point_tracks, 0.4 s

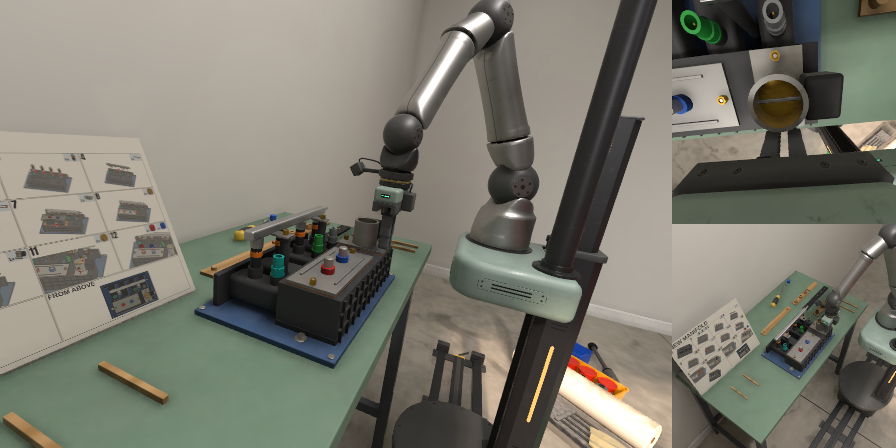R 105 39 702, -12 96 26, 41 -19 89, 9. Base. Camera 311, 12 -96 -26
0: (393.2, 185.6, 0.672)
1: (382.2, 242.9, 0.689)
2: (385.9, 239.7, 0.715)
base: (0.000, 0.000, 0.000)

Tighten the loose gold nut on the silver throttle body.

0: (392.3, 185.6, 0.671)
1: (375.5, 242.3, 0.689)
2: (390.8, 240.5, 0.714)
